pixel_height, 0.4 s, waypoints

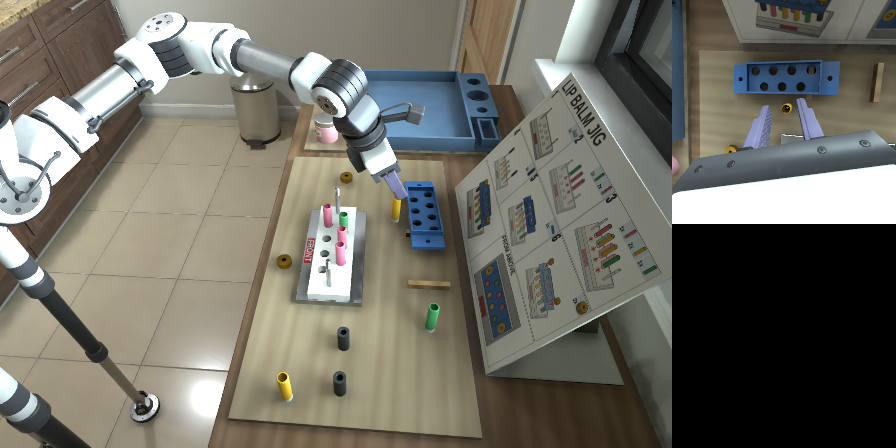R 97 512 615, 44 89 8, 18 0 -98, 36. Camera 612, -2 70 71, 100 3 0

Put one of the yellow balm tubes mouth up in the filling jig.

R395201057500500499500
